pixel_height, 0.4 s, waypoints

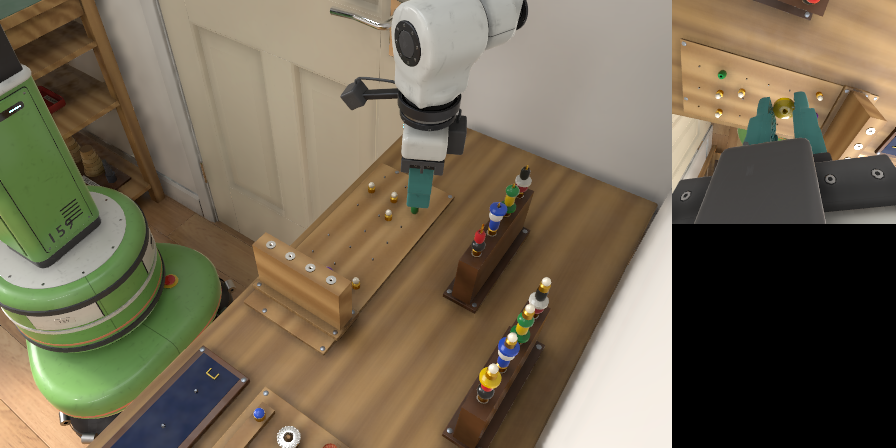R 91 532 530, 0 100 0, -16 0 -99, 20. Base. Camera 688, -2 75 67, 100 3 0

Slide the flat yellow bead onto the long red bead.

R461190184500536500480 B500500500
